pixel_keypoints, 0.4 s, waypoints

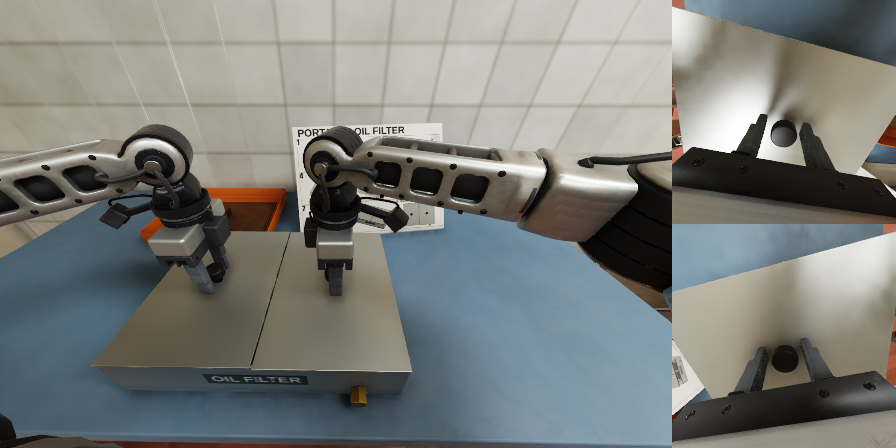R 0 90 389, 1 82 58, -1 58 -82, 46. L -212 87 391, 0 82 58, 2 -58 82, 46. Base. Head 19 36. Camera 401, 0 -81 -58

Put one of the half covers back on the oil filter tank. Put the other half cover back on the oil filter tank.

R504431310503522357504568334 L327427322371518366349562345 B500500500
